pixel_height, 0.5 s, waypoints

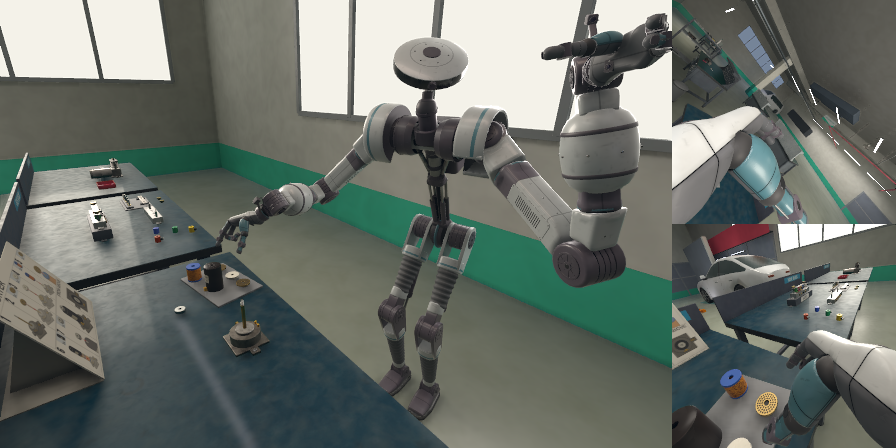R -422 571 1261, -35 77 -53, -84 0 55, 70, tips 22 -3 153, 21 119 155, 8 55 93. L 407 -74 603, -89 2 -46, -46 13 88, 119, tips 21 13 152, 30 -130 154, 6 -130 154. Base. Camera 667, 0 35 94, 100 0 0

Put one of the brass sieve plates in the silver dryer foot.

R220263035499501500471t499521500i500479500m500500500 L598042741 B500500500
